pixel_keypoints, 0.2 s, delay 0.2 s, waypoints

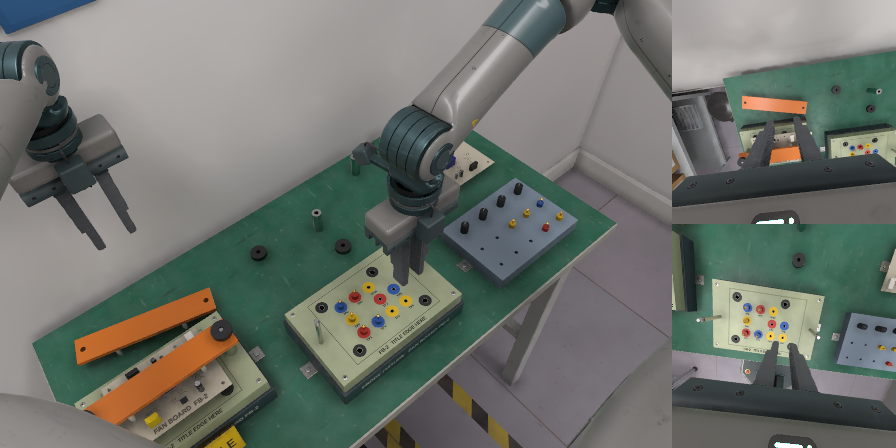R 112 71 806, 7 63 77, 79 -51 35, 20. L -319 10 748, 7 63 77, 79 -51 34, 35. Base. Camera 819, -7 -63 -77

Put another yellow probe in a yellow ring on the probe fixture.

R614442525598531522617511522 L239420501295494501259524500 B500499500
